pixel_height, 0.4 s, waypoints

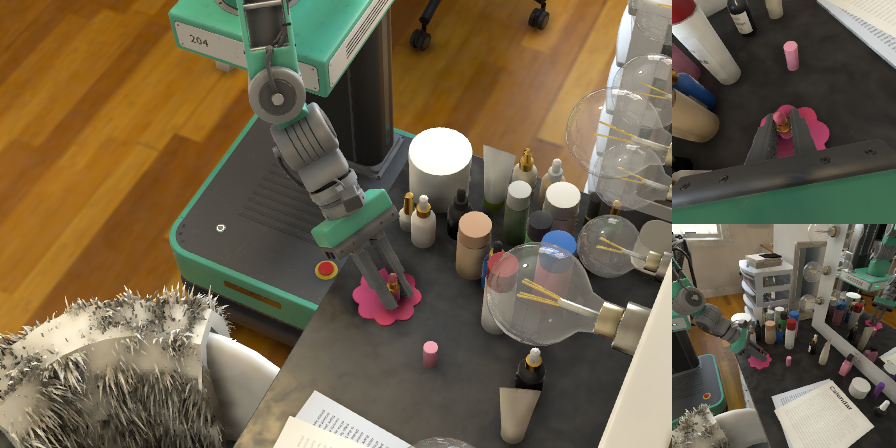R 10 1220 775, 45 72 -54, -77 0 -64, 19. Camera 1241, -5 80 59, 100 6 0

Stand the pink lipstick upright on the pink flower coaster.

R395294021500500500526
